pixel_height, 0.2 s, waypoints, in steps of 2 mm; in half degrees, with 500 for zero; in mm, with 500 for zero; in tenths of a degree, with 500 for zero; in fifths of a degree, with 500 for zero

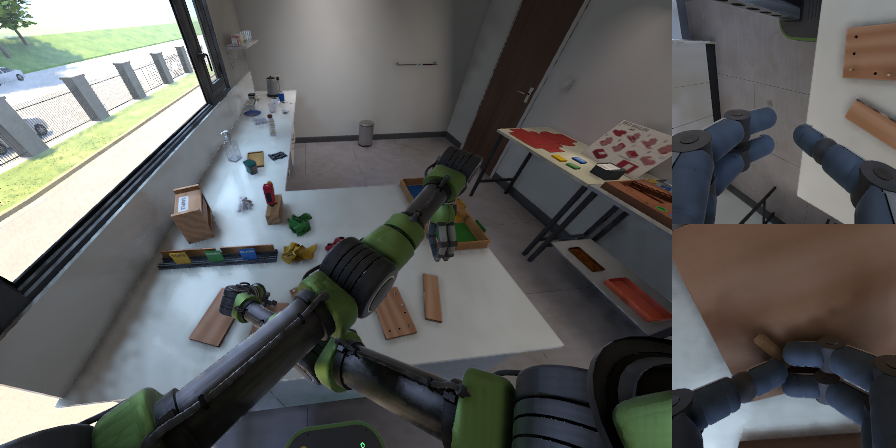R -285 852 400, 1 100 0, -25 1 -97, 0, tips 0 -7 128, 12 8 131, -12 5 129. L 279 477 386, 5 83 -56, -6 56 83, 13, tips 0 16 145, 12 -14 147, -12 -14 147. Base. Head -6 43. Camera 1688, 0 69 73, 100 0 0

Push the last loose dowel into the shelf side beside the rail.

R262311417t500502499i500496498m500500500 L438253605500500500501t500500501i500499500m500500500 B500500500
